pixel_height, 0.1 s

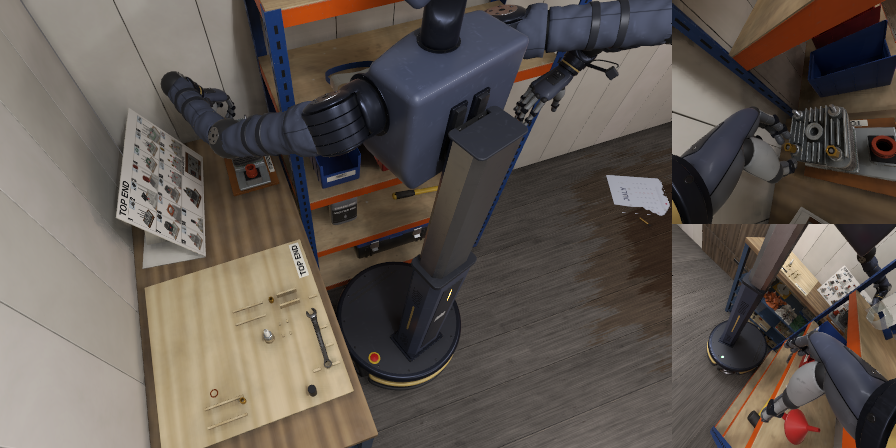R 570 893 964, 0 100 0, -88 0 -47, 96, tips 15 -12 123, 21 106 124, 4 106 125, -13 107 122, -28 104 102. L -398 949 1043, 0 100 0, -62 0 -78, 30, tips 14 -23 124, 23 -70 126, 7 -68 125, -10 -40 61, -22 -40 55. Base. Camera 1135, -3 83 55, 100 4 0

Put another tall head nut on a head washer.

R538114242t500500500i500500500m500500500 L223119187500500500499t501499500i500500500m500499500r500500503l501501504 B500500500
